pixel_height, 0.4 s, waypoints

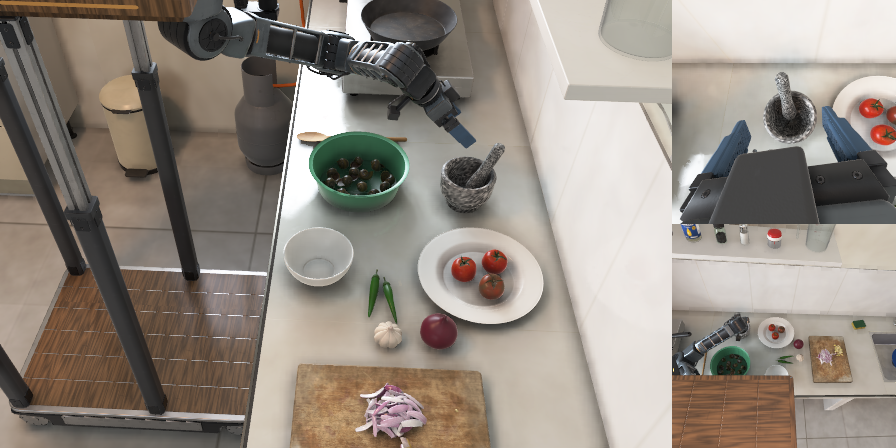R 284 858 1129, 65 75 11, 17 -1 -98, 94. Camera 1091, 1 72 69, 100 -1 0

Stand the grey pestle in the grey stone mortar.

done
